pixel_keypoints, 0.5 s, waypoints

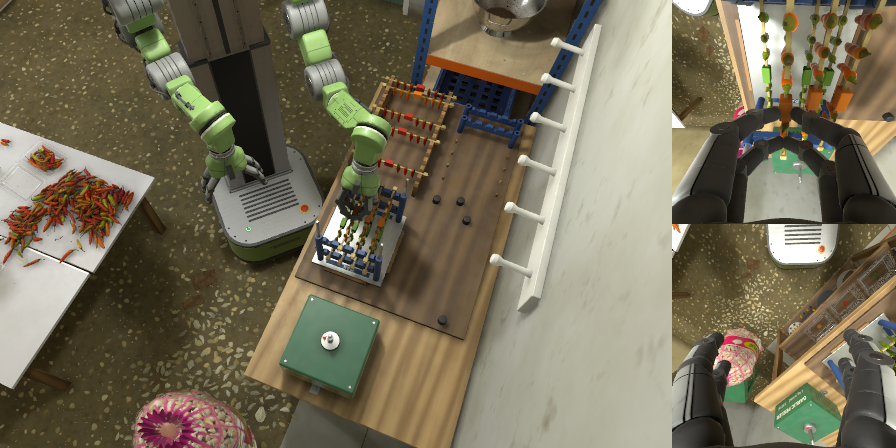R -261 -101 1310, 0 46 89, 92 -34 17, 126, tips 18 -74 147, 18 74 147, -18 74 147, -18 -74 147. L 47 -31 1337, -13 69 71, 93 34 -15, 8, tips 19 13 146, 18 -11 145, -18 -6 143, -18 5 144. Base. Camera 1373, -1 -46 -89

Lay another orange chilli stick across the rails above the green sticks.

R389401500371454500425427500 L524437520521489519514486518t500495498i502508497m500501500r500498499 B500500500
